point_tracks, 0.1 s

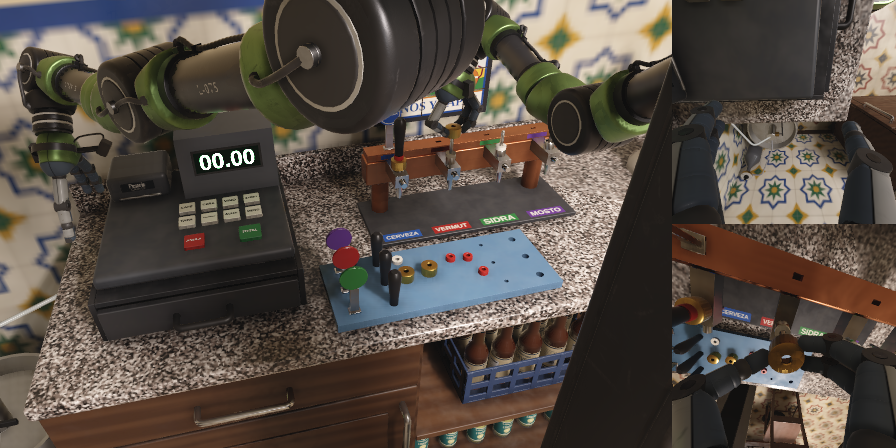R 251 -195 1158, 9 77 63, 83 -40 38, 25, tips 0 -21 129, 12 22 131, -12 21 131. L -457 -28 962, 4 80 60, 9 60 -80, 126, tips 0 75 145, 12 -74 147, -12 -74 147. Base. Camera 1687, -4 -80 -60
0: (454.4, 80.5, 1.082)
1: (443.6, 136.3, 1.149)
2: (459.2, 129.2, 1.166)
3: (0.000, -0.021, 0.129)
4: (0.012, 0.022, 0.131)
5: (-0.012, 0.021, 0.131)
10: (56.9, 148.4, 0.890)
11: (68.1, 232.2, 0.904)
12: (91.5, 185.4, 1.020)
13: (0.000, 0.075, 0.145)
14: (0.012, -0.074, 0.147)
15: (-0.012, -0.074, 0.147)
base: (0.000, 0.000, 0.000)

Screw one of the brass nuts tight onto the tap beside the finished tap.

0: (453.7, 87.2, 1.090)
1: (445.7, 141.0, 1.160)
2: (456.1, 136.2, 1.171)
3: (0.000, -0.015, 0.127)
4: (0.012, 0.016, 0.129)
5: (-0.012, 0.016, 0.129)
10: (57.0, 148.4, 0.890)
11: (68.2, 232.2, 0.904)
12: (91.6, 185.5, 1.020)
